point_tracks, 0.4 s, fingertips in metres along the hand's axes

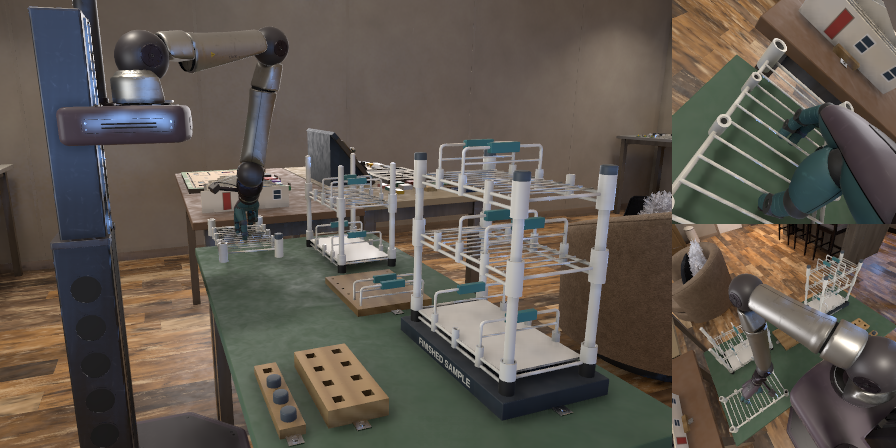R -292 35 1619, 1 97 23, -33 -21 92, 66, tips 15 5 125, 24 86 126, 6 86 125, -10 43 56, -22 41 51. Base. Camera 481, -1 -97 -23
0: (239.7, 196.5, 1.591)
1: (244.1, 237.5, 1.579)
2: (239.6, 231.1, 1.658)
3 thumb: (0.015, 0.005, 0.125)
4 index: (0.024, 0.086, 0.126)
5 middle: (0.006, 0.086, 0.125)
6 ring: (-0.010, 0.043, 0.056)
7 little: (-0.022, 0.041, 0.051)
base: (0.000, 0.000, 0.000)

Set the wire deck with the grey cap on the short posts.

0: (240.5, 164.1, 1.563)
1: (244.5, 205.1, 1.558)
2: (240.6, 201.0, 1.623)
3 thumb: (0.015, 0.020, 0.125)
4 index: (0.023, 0.079, 0.126)
5 middle: (0.006, 0.078, 0.125)
7 little: (-0.021, 0.041, 0.051)
